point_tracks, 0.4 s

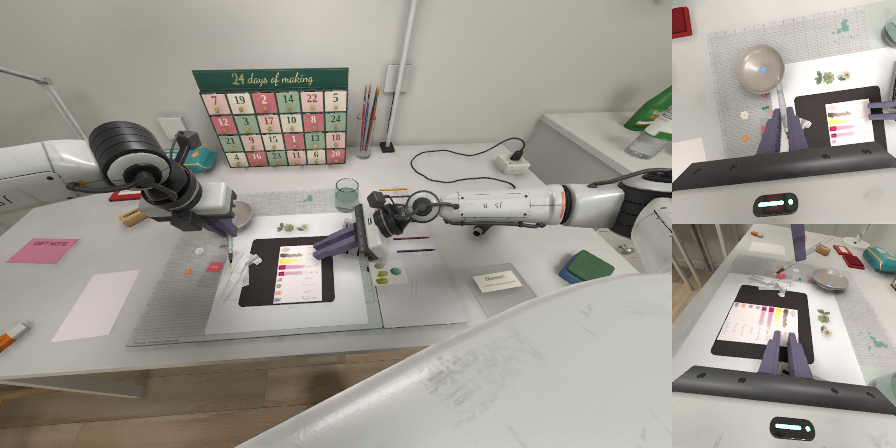R -40 65 549, -83 39 41, -2 -75 66, 14. L -243 16 504, -2 36 93, 100 -5 4, 12. Base. Head -22 49. Camera 482, 0 -66 -75
0: (361.3, 231.5, 0.500)
1: (318.3, 255.5, 0.538)
2: (318.7, 243.9, 0.560)
10: (197.2, 206.9, 0.392)
11: (234.0, 229.5, 0.504)
12: (219.7, 230.2, 0.503)
base: (0.000, 0.000, 0.000)
head: (-0.391, 0.851)

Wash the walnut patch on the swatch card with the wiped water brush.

0: (361.4, 232.1, 0.501)
1: (318.7, 256.3, 0.539)
2: (319.0, 244.7, 0.562)
10: (201.3, 215.4, 0.408)
11: (235.4, 235.6, 0.521)
12: (222.7, 236.2, 0.520)
